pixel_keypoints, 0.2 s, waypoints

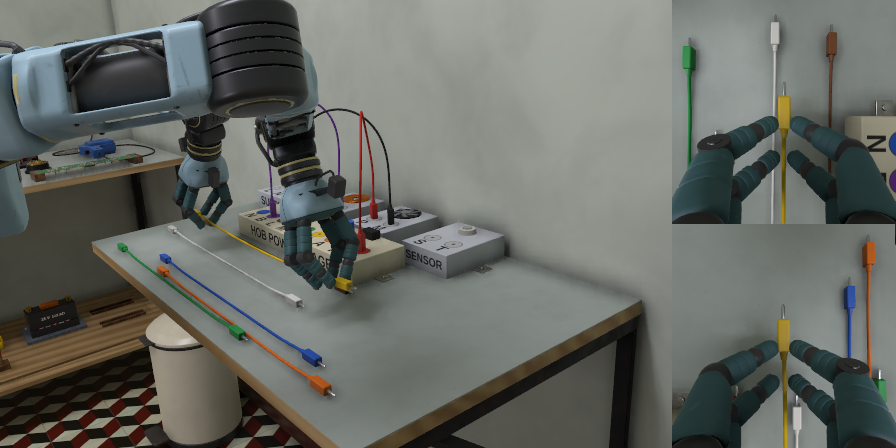R -9 72 883, 27 96 0, -81 23 -54, 9, tips 19 -12 131, 19 13 132, -19 12 131, -19 -12 131. L -252 -16 1212, -14 81 57, 81 -23 54, 9, tips 19 13 131, 19 -13 131, -19 -11 131, -19 11 131. Base. Camera 1199, -7 -95 -30

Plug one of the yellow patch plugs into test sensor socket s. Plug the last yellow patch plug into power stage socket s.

R457453514495569488483574494t500502499i500498499m500500500r500500500 L370411482368480493356484496t500499500i500502500m500499500r500501500 B500500500
